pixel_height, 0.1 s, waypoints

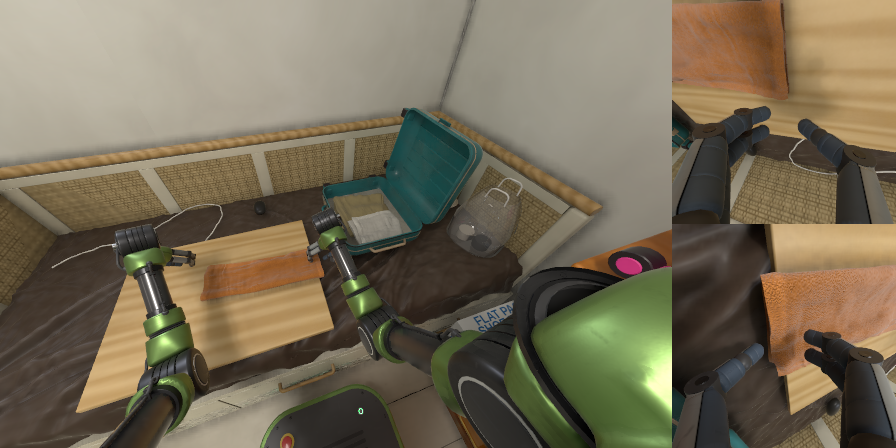R -68 734 522, -44 90 4, -86 -41 -29, 44, tips 0 -31 145, 12 30 147, -12 30 146. L -524 653 442, 18 90 40, -97 22 -8, 30, tips 0 24 145, 12 -23 146, -12 -23 146. Base. Head -18 46. Camera 793, 0 72 69, 100 0 0

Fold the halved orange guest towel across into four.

R318258049499500500499t500501500i500500500m500500500 L183261141500500500501t500501500i500500500m500500500 B500500500 E502500
